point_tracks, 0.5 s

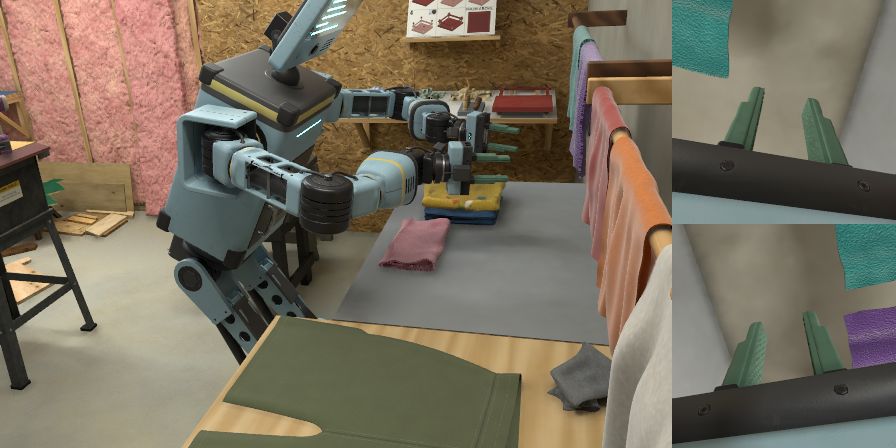R 369 -122 1429, 100 2 -5, -1 -92 -39, 35. L 450 -213 1639, 83 21 -51, 1 92 40, 37. Base. Camera 1512, -7 -92 -38
0: (447.3, 167.2, 1.435)
1: (500.8, 179.6, 1.439)
2: (503.2, 155.7, 1.418)
10: (467.8, 132.3, 1.701)
11: (511.1, 149.7, 1.651)
12: (513.3, 128.0, 1.628)
base: (0.000, 0.000, 0.000)

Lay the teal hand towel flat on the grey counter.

0: (468.3, 174.4, 1.444)
1: (524.4, 168.9, 1.433)
2: (518.0, 145.6, 1.417)
10: (483.0, 141.1, 1.689)
11: (530.2, 143.1, 1.624)
12: (524.5, 121.9, 1.608)
